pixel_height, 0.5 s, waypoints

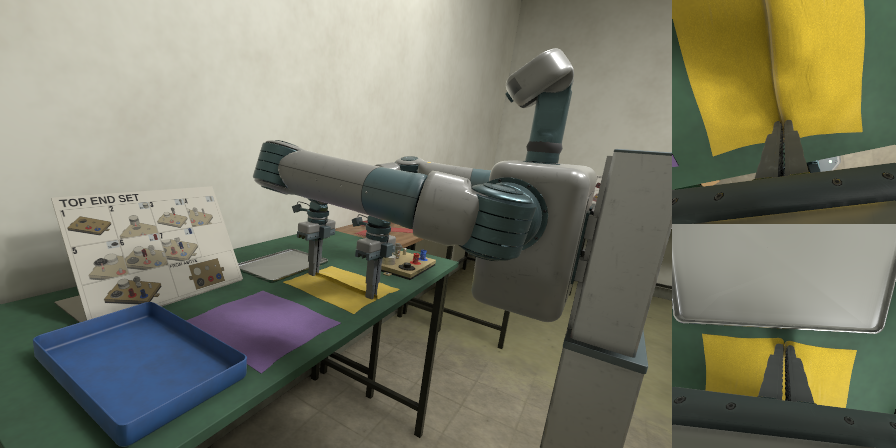R -39 434 1174, -1 100 1, 65 0 76, 5. L 136 434 1024, 0 100 0, 65 0 76, 3. Base. Camera 448, 2 23 97, 100 -8 0

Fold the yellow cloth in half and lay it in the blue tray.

R313262041500500500502 L371284042500500500503 B500500500
